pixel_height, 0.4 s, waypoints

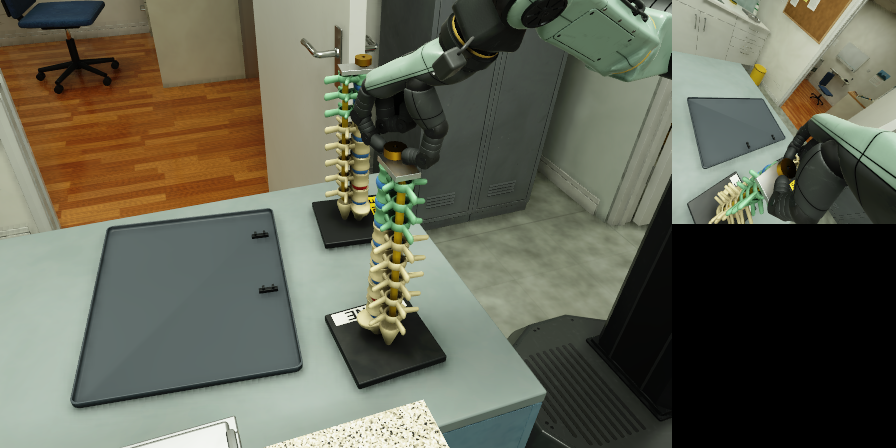R 77 346 598, 1 100 0, -71 1 71, 14, tips 22 33 128, 23 79 130, 8 54 76, -13 52 68. Base. Camera 686, 0 60 80, 100 0 0

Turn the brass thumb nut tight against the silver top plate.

R393156340500425501504t500497500i499502499m500499506r500497507 B500500500
